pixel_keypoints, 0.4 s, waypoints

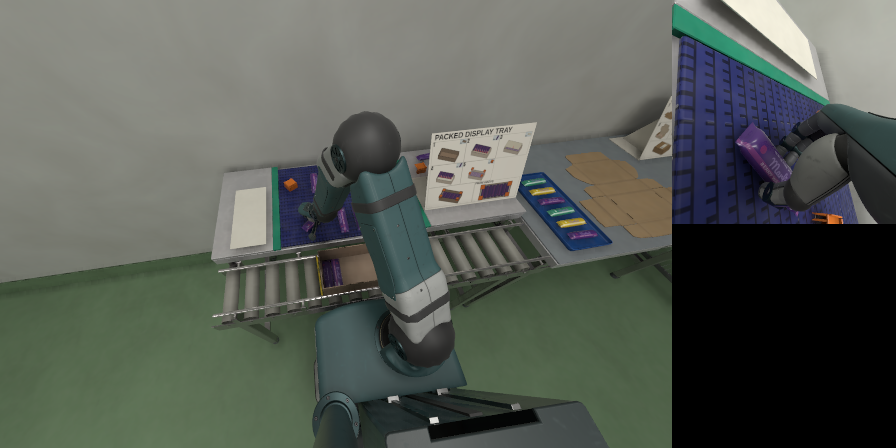R -90 -19 896, 19 33 92, -78 -52 35, 32, tips 15 21 125, 21 68 126, 4 69 125. Base. Head -7 56. Camera 1610, 0 -56 -83

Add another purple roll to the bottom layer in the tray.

R467473500480494503473487497t501511498i500491498m500497499 B500500500
